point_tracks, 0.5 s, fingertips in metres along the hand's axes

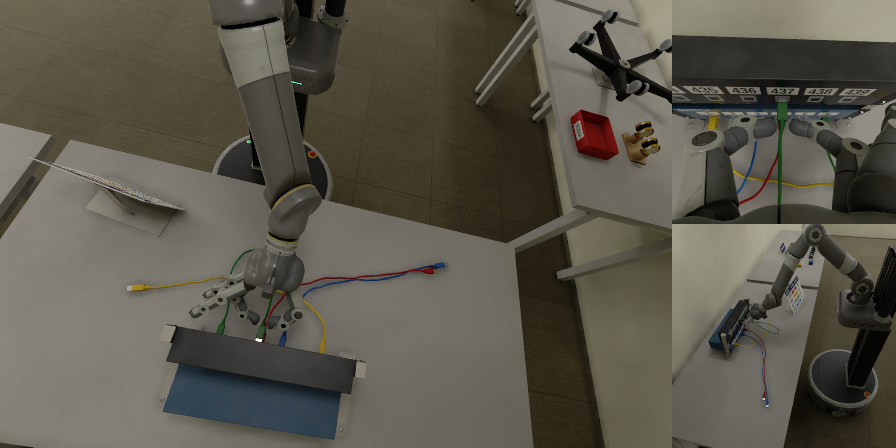R -153 206 626, -27 91 31, -96 -26 -8, 15, tips 0 -21 158, 30 126 155, 0 17 161, -30 126 155. Base. Camera 820, 18 -40 -90
0: (273.4, 272.5, 0.588)
1: (269.4, 324.1, 0.627)
2: (253.0, 320.1, 0.624)
3 thumb: (0.000, -0.021, 0.158)
4 index: (0.030, 0.126, 0.155)
5 middle: (0.000, 0.017, 0.161)
6 ring: (-0.030, 0.126, 0.155)
base: (0.000, 0.000, 0.000)

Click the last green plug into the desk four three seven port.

0: (274.6, 270.3, 0.598)
1: (270.2, 321.1, 0.636)
2: (254.8, 317.4, 0.634)
3 thumb: (0.000, -0.018, 0.158)
4 index: (0.030, 0.125, 0.156)
5 middle: (0.000, 0.015, 0.161)
6 ring: (-0.030, 0.126, 0.156)
